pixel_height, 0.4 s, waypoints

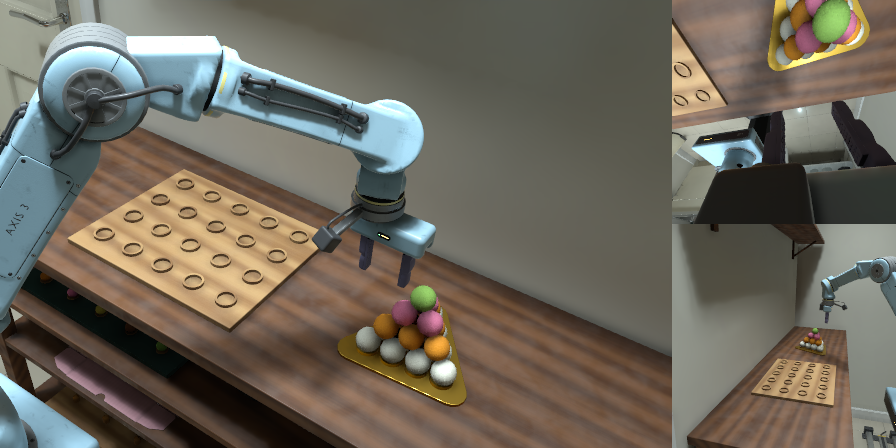R 93 564 682, 0 100 1, 85 0 -53, 48. Base. Camera 758, 5 59 80, 100 -8 0

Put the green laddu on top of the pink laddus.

R360260198500500500500 B500500500
